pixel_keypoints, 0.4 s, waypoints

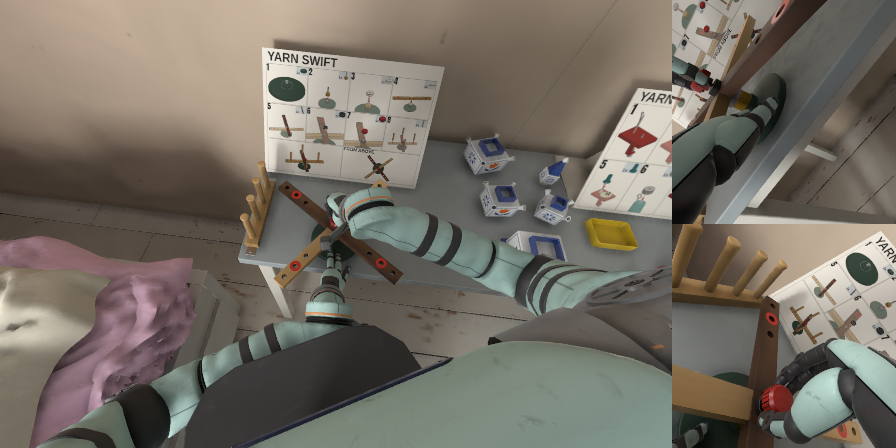R 0 -3 665, -5 50 87, -36 -82 45, 23, tips 12 23 104, 18 58 105, 3 59 105. L -19 152 684, -17 44 88, -12 88 -46, 25, tips 47 -87 63, 23 -121 81, 4 -129 86. Base. Camera 670, 4 -49 -87

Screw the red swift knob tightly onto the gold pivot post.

R501448502504510499495482505t500495500i500505500m500505500 L500574510490609510491590501t500500500i500500500m503514513 B500500500
